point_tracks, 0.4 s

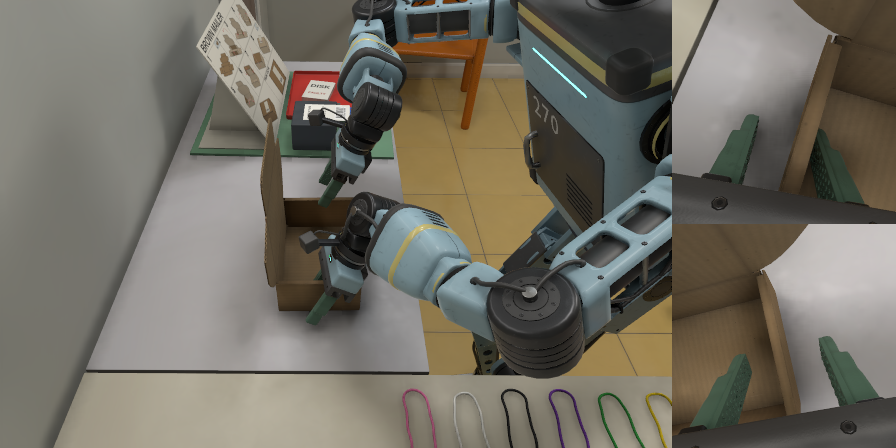R -22 -69 1020, -45 66 61, -1 -68 73, 60. L -42 146 893, -50 75 43, -14 -55 82, 44. Base. Camera 733, 1 -74 -67
0: (352.1, 143.7, 0.947)
1: (324.1, 201.6, 0.991)
2: (324.5, 176.5, 1.049)
10: (346.2, 256.3, 0.842)
11: (309.7, 293.6, 0.919)
12: (313.2, 318.7, 0.867)
base: (0.000, 0.000, 0.000)

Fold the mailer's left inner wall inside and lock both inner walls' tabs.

0: (353.3, 102.3, 0.973)
1: (329.3, 160.9, 1.024)
2: (341.7, 142.1, 1.083)
10: (345.6, 266.2, 0.858)
11: (308.5, 301.8, 0.934)
12: (312.0, 326.8, 0.881)
